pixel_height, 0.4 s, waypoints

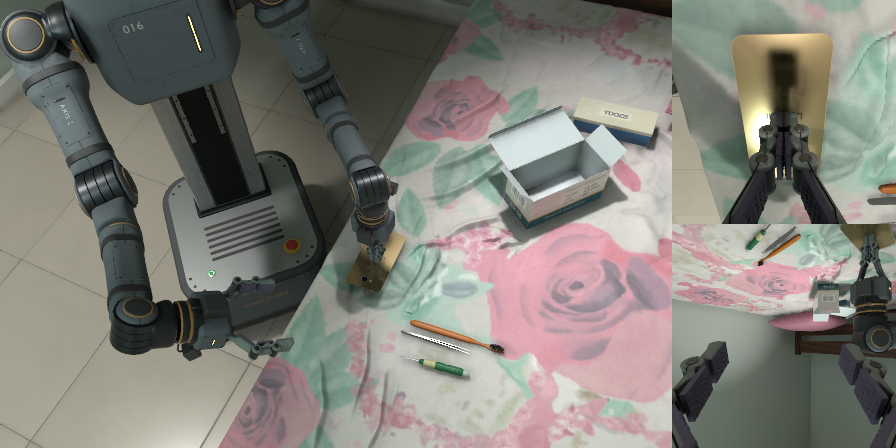R -189 924 476, 83 48 28, -32 0 95, 99. L -40 1176 739, -1 100 -1, 90 0 -44, 0. Camera 1204, -9 82 57, 99 11 0

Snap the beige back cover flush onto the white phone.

R279313280 L375256014500500500500
